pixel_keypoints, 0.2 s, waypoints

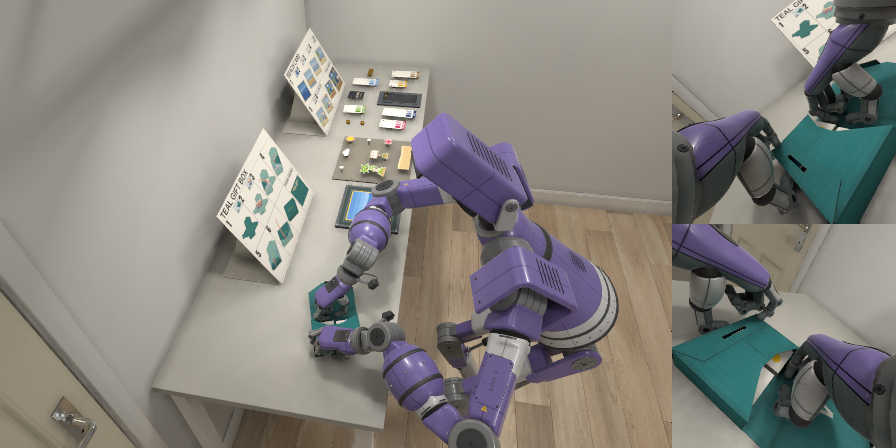R -10 270 1385, 7 79 61, -94 26 -22, 3, tips 18 34 103, 19 60 105, 7 44 73, -10 40 64. L -22 333 1289, -24 62 74, 93 38 -2, 27, tips 15 -18 106, 16 -77 107, 7 -43 74, -10 -40 66. Base. Camera 1163, -4 -71 -71

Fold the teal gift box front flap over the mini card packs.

R492599505501641505491645504t500497503i499504503m500500500r500500500 L501655502498692501484684502t502500500i500501501m500500500r500500500 B500500500
